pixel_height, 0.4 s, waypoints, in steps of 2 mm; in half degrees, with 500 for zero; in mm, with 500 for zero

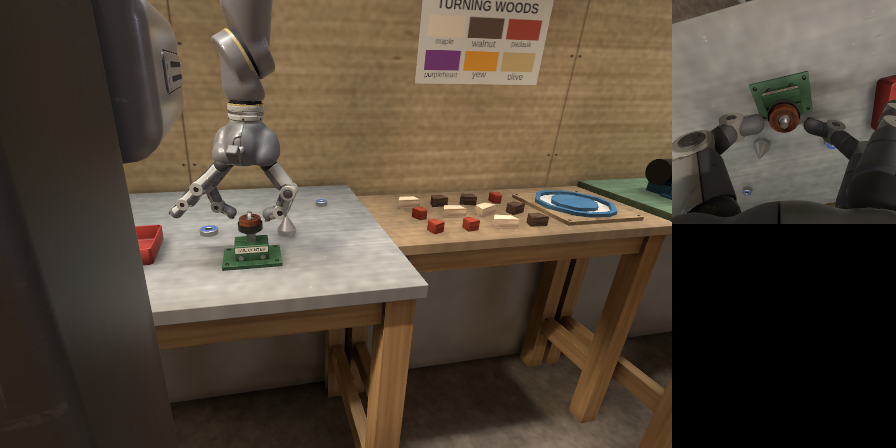R -156 261 661, -3 100 0, -100 -3 7, 49, tips 0 -37 158, 30 125 157, 0 35 161, -30 125 157. Camera 1169, 1 38 92, 100 -2 0

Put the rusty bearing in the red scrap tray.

R249216454500500500477t500511500i500500500m500487500r500500500
